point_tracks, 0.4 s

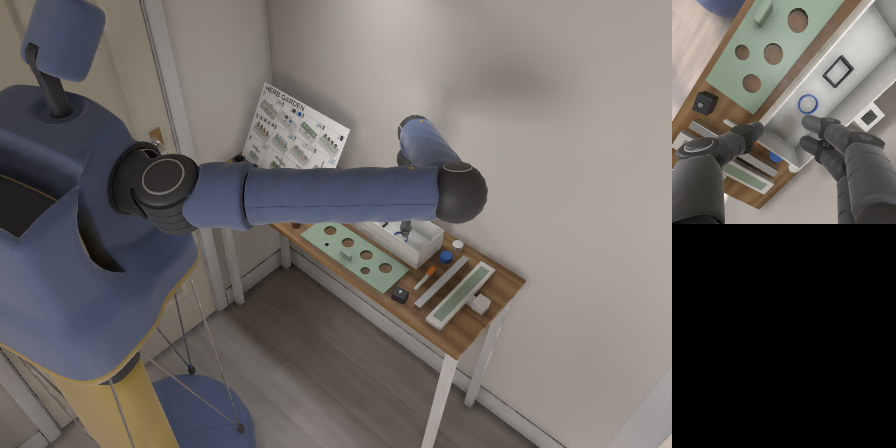R 214 -6 1791, 4 65 76, 11 -76 64, 47, tips 0 -37 177, 15 32 178, -15 32 178. Base. Camera 1441, 0 -69 -72
0: (406.9, 194.2, 1.700)
1: (404.3, 229.5, 1.769)
2: (405.1, 212.9, 1.813)
3: (0.000, -0.037, 0.177)
4: (0.015, 0.032, 0.178)
5: (-0.015, 0.032, 0.178)
base: (0.000, 0.000, 0.000)

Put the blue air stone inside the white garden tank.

0: (435.4, 209.7, 1.718)
1: (429.8, 241.6, 1.795)
2: (435.1, 228.3, 1.827)
3: (0.000, -0.034, 0.176)
4: (0.015, 0.033, 0.178)
5: (-0.015, 0.033, 0.178)
